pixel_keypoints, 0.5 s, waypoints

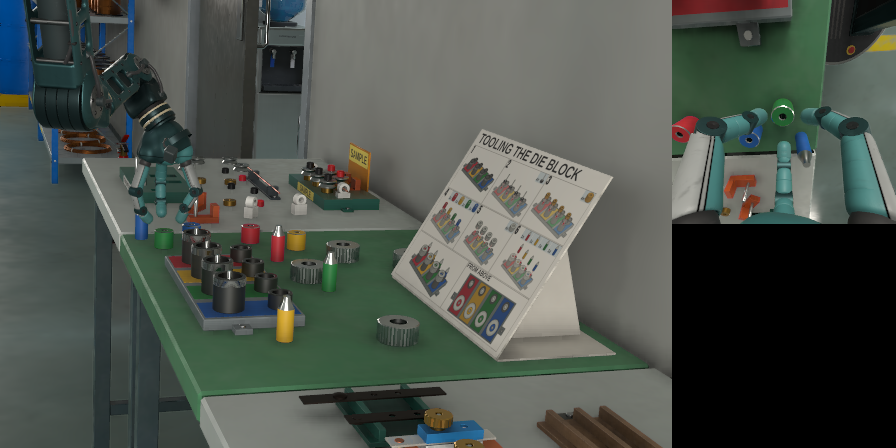R -301 -19 1891, -6 97 23, -96 -11 24, 46, tips 0 -31 153, 27 16 152, -27 15 152. Base. Camera 1296, 6 -97 -23

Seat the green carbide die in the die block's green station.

R329408503347511503310505504t500501500i500500500m500500500
